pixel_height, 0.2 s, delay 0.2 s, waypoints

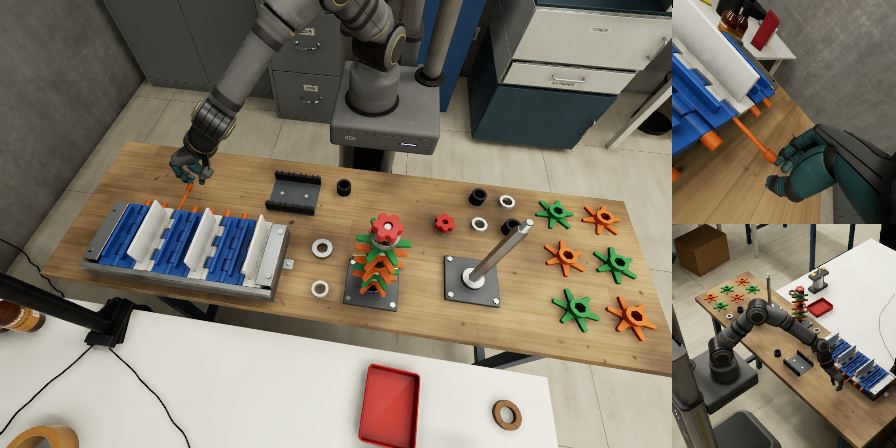R -333 607 477, 0 100 1, -99 0 17, 14, tips 13 26 104, 18 52 106, 3 53 105. Base. Camera 652, 0 86 51, 100 0 0

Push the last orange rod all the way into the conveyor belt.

R185201045498499500501t500500500i501501499m500500499 B500499500
